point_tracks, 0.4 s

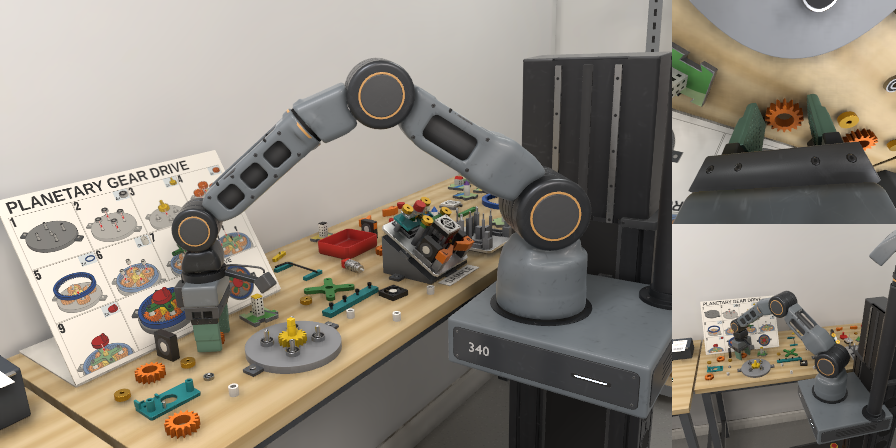R -199 180 1047, 7 95 30, -3 30 -95, 53. Base. Camera 482, -7 -95 -29
0: (202.8, 264.8, 1.011)
1: (217.1, 323.3, 1.082)
2: (207.6, 344.4, 1.012)
base: (0.000, 0.000, 0.000)

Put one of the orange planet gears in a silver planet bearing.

0: (202.9, 265.5, 1.011)
1: (215.9, 327.0, 1.072)
2: (209.2, 341.8, 1.023)
base: (0.000, 0.000, -0.001)
